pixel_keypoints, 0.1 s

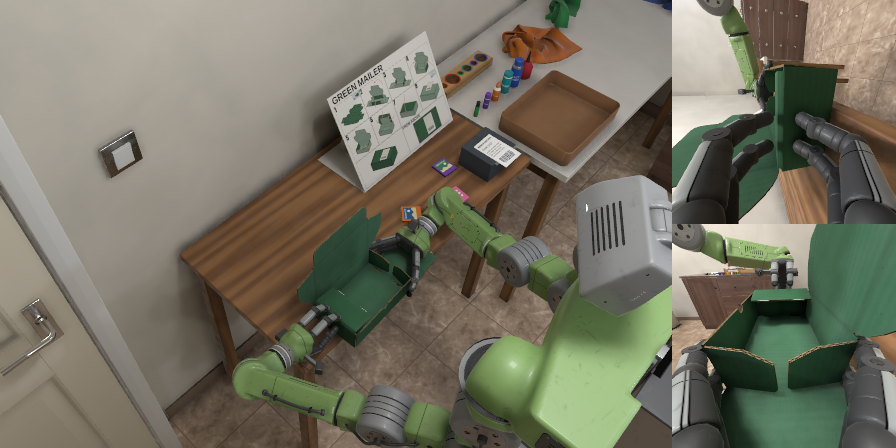R 127 125 1640, -66 70 -27, -74 -53 41, 126, tips 19 -84 141, 18 83 143, -18 75 146, -18 -79 144. L -15 228 1515, 65 -40 65, -18 75 64, 23, tips 18 20 146, 18 -20 146, -18 -20 146, -18 19 146. Base. Camera 2182, 0 -61 -79

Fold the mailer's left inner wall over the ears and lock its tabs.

R577517503571591503528543503t500500500i500499500m500495502r500508503 L461677503493645501496630504t500500500i500500500m500500500r500502500 B500500500
